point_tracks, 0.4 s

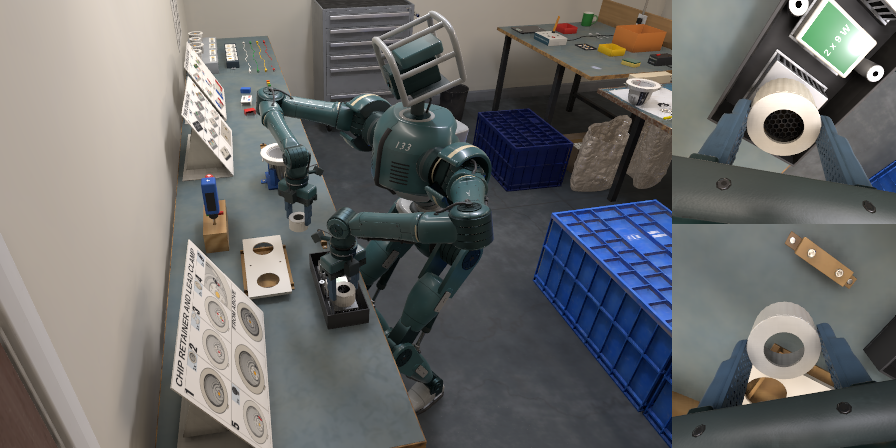R -115 -19 1564, -1 82 57, 84 32 -44, 58. L 20 170 1318, 2 83 56, 80 -35 48, 58. Base. Camera 971, 0 -82 -57
0: (296.2, 183.0, 1.495)
1: (287.4, 212.9, 1.582)
2: (308.0, 220.8, 1.547)
10: (342.3, 252.0, 1.251)
11: (354.5, 282.6, 1.337)
12: (330.4, 295.0, 1.300)
base: (0.000, 0.000, 0.000)

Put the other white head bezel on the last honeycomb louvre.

0: (296.1, 183.1, 1.495)
1: (288.6, 213.3, 1.580)
2: (306.8, 220.4, 1.549)
10: (342.9, 252.1, 1.252)
11: (356.0, 291.6, 1.310)
12: (330.1, 286.8, 1.327)
